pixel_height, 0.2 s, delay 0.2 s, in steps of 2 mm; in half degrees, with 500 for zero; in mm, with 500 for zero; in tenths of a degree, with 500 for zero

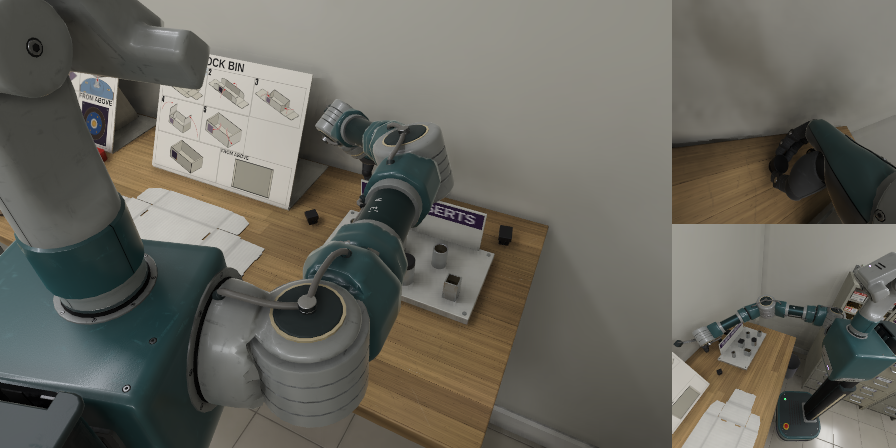R 77 680 892, -1 100 0, 94 1 33, 21, tips 16 28 124, 24 64 125, 6 64 125, -10 40 63, -22 40 57. Base. Camera 1567, -3 66 75, 100 4 0

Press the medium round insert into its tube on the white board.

R381185443500500500485t501520494i499490497m500489496r500500495l500500497 B500500500
